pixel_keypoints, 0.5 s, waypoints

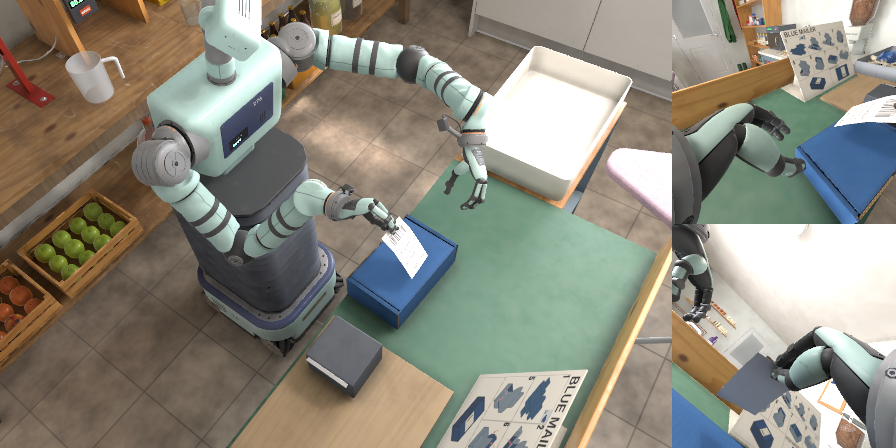R 120 9 1186, 77 63 4, 32 -34 -88, 0, tips 13 34 103, 18 41 105, 4 43 103. L 269 -59 1245, -46 76 46, -61 -64 46, 40, tips 13 -13 105, 18 -65 105, 3 -65 105. Base. Camera 1175, -6 -57 -82

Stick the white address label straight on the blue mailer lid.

R521446515559507508562503507t506515493i498488495m500496498 L650393500611448499628471501t500499500i500499500m500500500 B500500500
